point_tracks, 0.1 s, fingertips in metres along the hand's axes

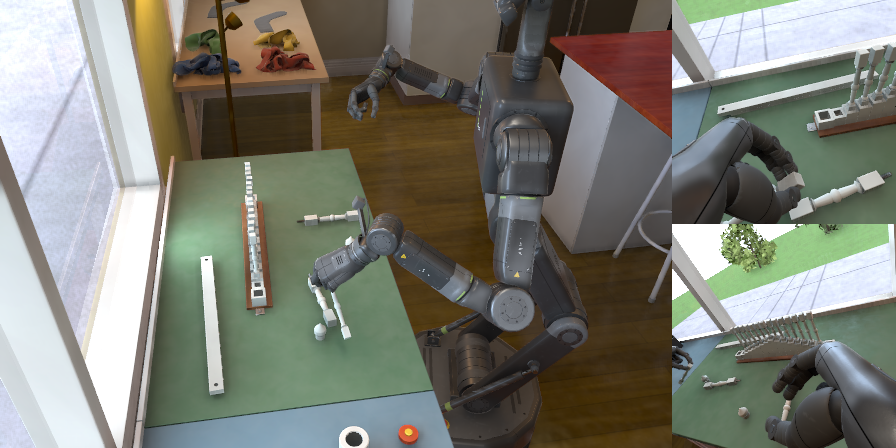R 93 -332 1825, 13 91 -39, -99 9 -12, 24, tips 15 27 124, 24 66 125, 6 66 125, -10 40 66, -22 39 59. L -18 128 1417, -9 48 87, 94 -25 24, 10, tips 15 -33 124, 23 -58 125, 7 -58 125, -10 -41 57, -22 -41 51. Base. Camera 1893, 0 -80 -59
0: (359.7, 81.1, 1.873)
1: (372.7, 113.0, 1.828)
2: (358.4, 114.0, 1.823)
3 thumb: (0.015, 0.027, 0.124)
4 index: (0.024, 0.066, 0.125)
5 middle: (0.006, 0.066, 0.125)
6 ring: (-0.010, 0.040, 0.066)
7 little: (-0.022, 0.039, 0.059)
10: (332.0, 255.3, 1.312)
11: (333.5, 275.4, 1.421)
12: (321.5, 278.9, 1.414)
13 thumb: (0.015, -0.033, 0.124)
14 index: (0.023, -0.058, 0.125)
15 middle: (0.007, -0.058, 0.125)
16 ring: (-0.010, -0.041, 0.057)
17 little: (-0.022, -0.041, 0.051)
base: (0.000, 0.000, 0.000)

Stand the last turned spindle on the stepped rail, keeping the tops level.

0: (359.7, 81.1, 1.873)
1: (372.7, 112.9, 1.828)
2: (358.3, 114.0, 1.823)
3 thumb: (0.016, 0.027, 0.124)
4 index: (0.024, 0.067, 0.125)
5 middle: (0.006, 0.067, 0.125)
7 little: (-0.021, 0.039, 0.058)
10: (319.6, 256.8, 1.284)
11: (318.2, 268.8, 1.399)
12: (310.0, 271.0, 1.395)
13 thumb: (0.017, -0.054, 0.116)
14 index: (0.022, -0.047, 0.121)
15 middle: (0.006, -0.047, 0.120)
16 ring: (-0.010, -0.043, 0.056)
17 little: (-0.021, -0.041, 0.051)
